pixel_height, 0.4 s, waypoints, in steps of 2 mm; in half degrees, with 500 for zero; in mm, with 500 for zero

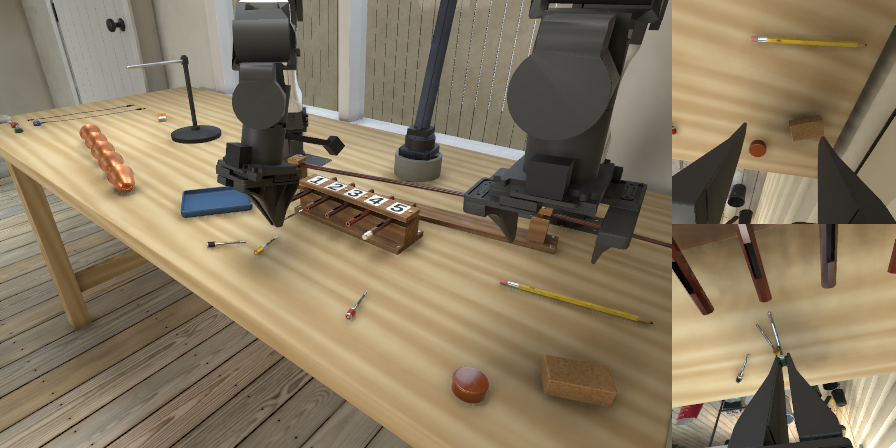R -88 301 562, -15 97 -19, 76 0 -65, 7. L 221 224 370, 5 100 -3, 79 -6 -61, 75. Camera 1152, 0 48 88, 100 0 0

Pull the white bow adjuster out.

R269209430500500500493 L530238461497501502487
